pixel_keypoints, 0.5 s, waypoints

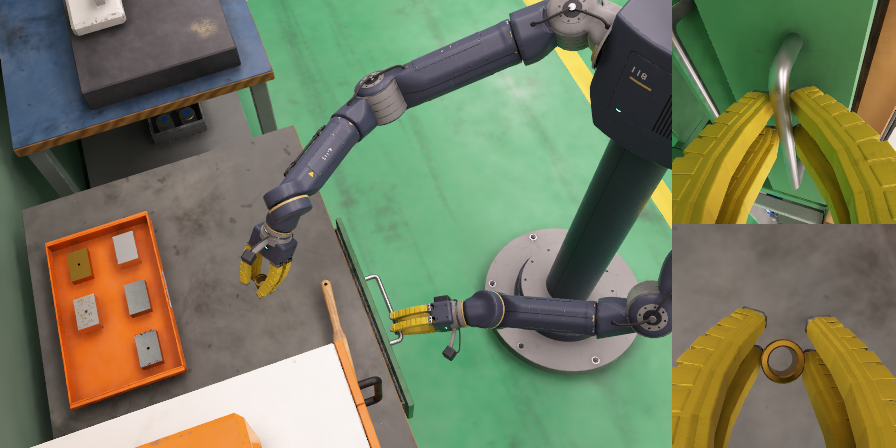R -178 139 1634, -33 78 54, -75 -56 35, 28. L 141 244 1761, -92 19 34, -38 -34 -86, 7. Camera 1726, -7 -48 -88

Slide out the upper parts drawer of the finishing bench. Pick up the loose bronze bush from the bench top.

R514500511510570510502567502 L673601510623611512625613509
